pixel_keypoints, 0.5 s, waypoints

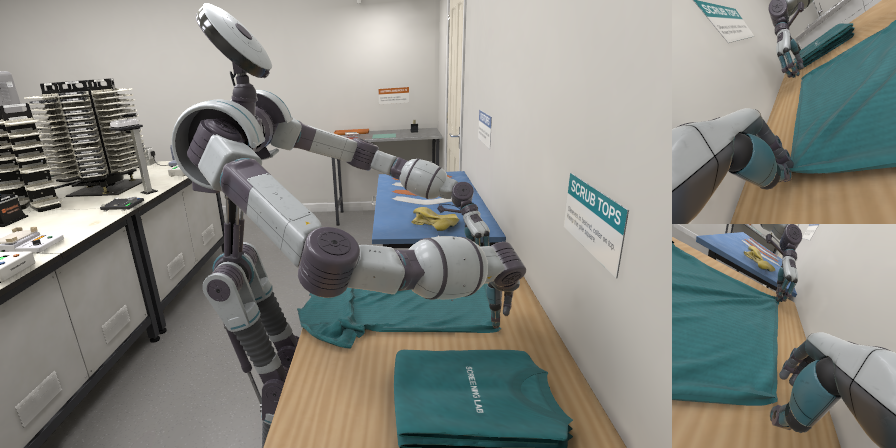R 461 257 1255, 9 93 37, 48 -37 80, 47, tips 21 24 154, 30 92 154, 5 91 155. L 538 123 1663, 16 97 20, -24 -16 96, 0, tips 20 -50 154, 30 -63 155, 7 -61 154. Base. Camera 763, -7 -94 -35

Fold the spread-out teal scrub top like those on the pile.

R660578503656643502660624502t500500500i500500500m500500499 L638501500t507462481i498526487m499512493 B500500500
